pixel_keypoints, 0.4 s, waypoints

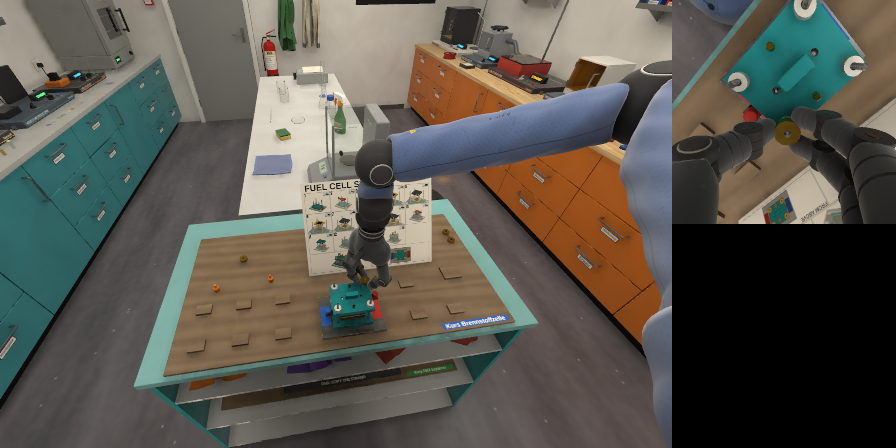R 82 152 774, 1 74 68, -77 -43 48, 12, tips 0 -18 176, 15 16 178, -15 16 178. Base. Head -4 42. Camera 763, 0 -74 -67

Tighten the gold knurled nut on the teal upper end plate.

R532537499535587497523576502t500497500i500502500m500502500 B500500500 E499500
